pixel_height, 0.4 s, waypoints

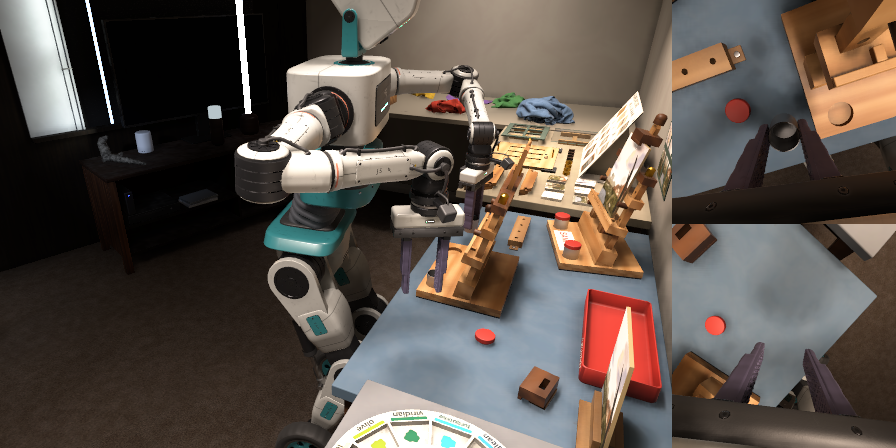R 167 531 825, 0 100 0, -100 0 -5, 54. L 385 602 1271, 1 100 0, -61 1 -79, 39. Base. Camera 669, 0 43 90, 100 1 0

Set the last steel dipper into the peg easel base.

R421284138 L457232063499481500461
